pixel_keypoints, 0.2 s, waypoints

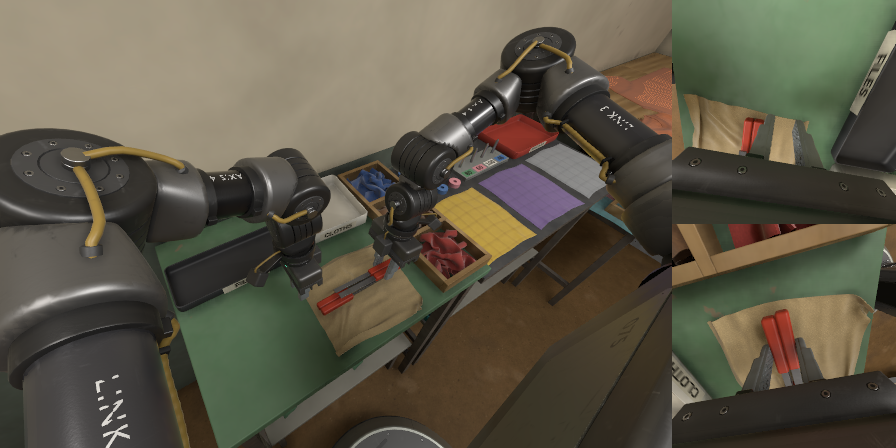R 110 103 701, -14 72 67, 54 63 -56, 31. L -76 134 630, -4 67 74, -54 -63 55, 25. Base. Camera 615, 5 -67 -74

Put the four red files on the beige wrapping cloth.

R560513504540558498550574510 L459542500458582500468606500 B500500500
